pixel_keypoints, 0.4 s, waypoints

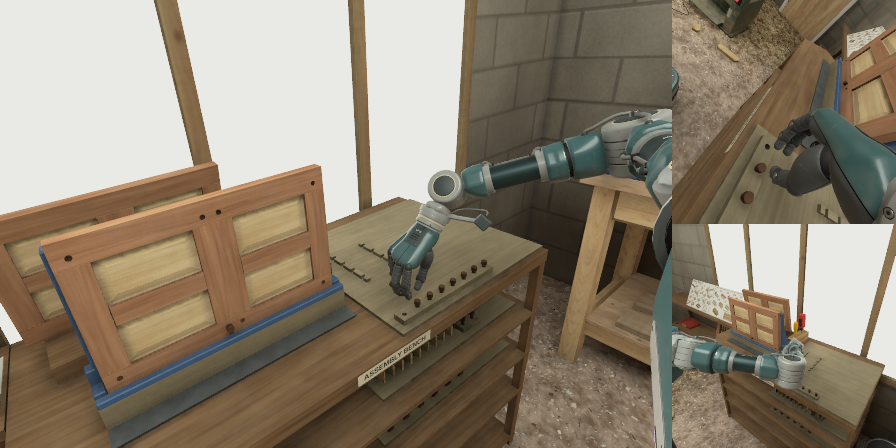R 162 138 832, 3 87 49, -79 32 -52, 21, tips 15 29 124, 24 65 126, 6 65 125, -9 40 66, -21 39 60. Base. Camera 567, -8 -90 -43

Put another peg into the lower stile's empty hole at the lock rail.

R580523518588590509572603505t500500500i500499500m500501501r500500500l500500500 B500500500
